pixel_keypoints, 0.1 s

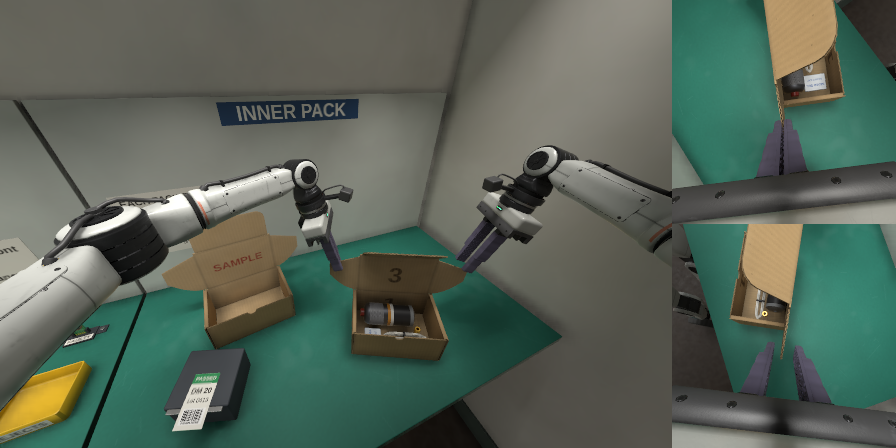R 323 94 558, -32 79 52, 7 -53 85, 30. L 3 108 593, 31 82 49, -7 53 -84, 2. Base. Camera 589, 0 -85 -53

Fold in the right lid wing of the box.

R653512526623569548620561502 L485505500500562505501557494 B500500500
